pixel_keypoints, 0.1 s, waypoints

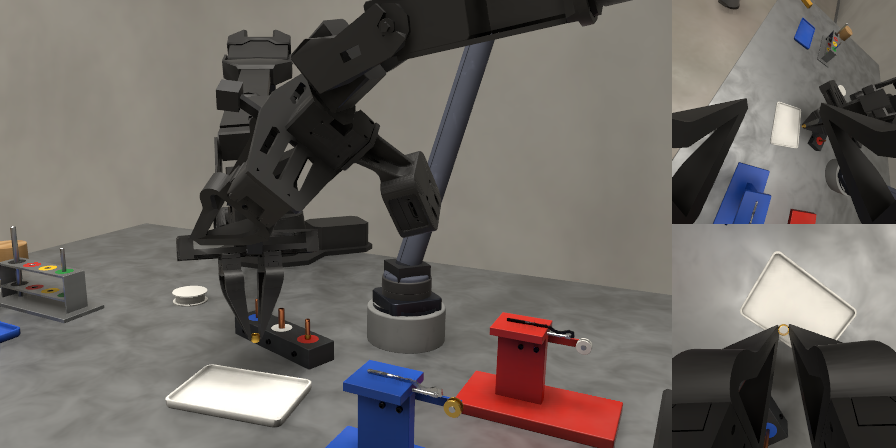R -88 111 678, 8 99 -9, -95 5 -31, 9. L -87 -12 492, -63 52 57, 21 -59 78, 66. Camera 321, -1 -98 -21

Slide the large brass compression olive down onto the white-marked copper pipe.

R411469504428631509409634514 L482334500406432500367527500
